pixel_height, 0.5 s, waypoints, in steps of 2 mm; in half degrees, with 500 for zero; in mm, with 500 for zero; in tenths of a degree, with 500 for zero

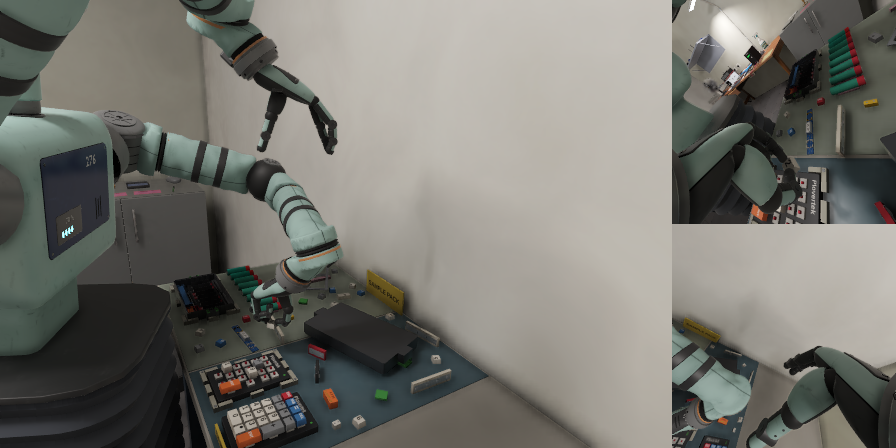R -59 72 613, 0 100 0, 99 0 12, 81, tips 13 -10 103, 18 89 104, 3 90 105. L -114 418 676, 1 100 1, 96 0 -30, 5, tips 15 -26 90, 15 -50 92, 5 -38 54. Base. Camera 1297, 1 30 95, 100 -2 0

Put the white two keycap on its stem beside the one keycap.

R295145612500500500500 L234343438500572501495t500497498i501504498m500500500
